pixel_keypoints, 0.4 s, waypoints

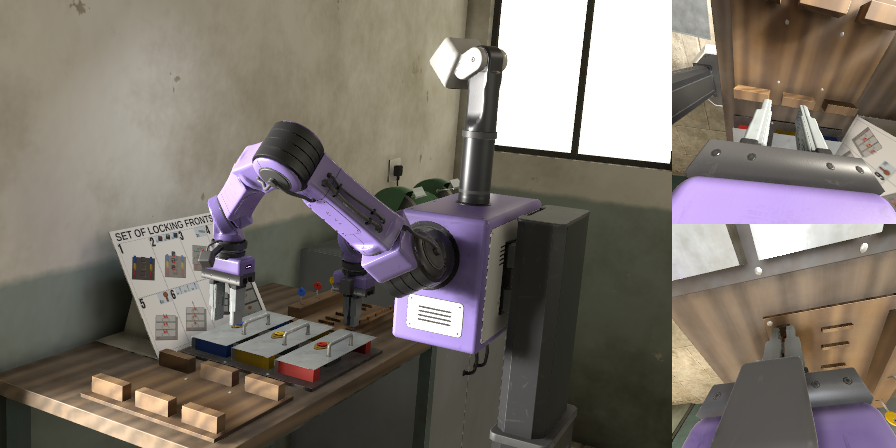R 38 240 2147, -6 98 19, -86 -15 49, 8. L -214 180 1691, -6 98 19, -85 -15 51, 36. Base. Camera 667, 6 -98 -19

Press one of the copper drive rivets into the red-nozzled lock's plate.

R511551469512624471504621469 B500500500
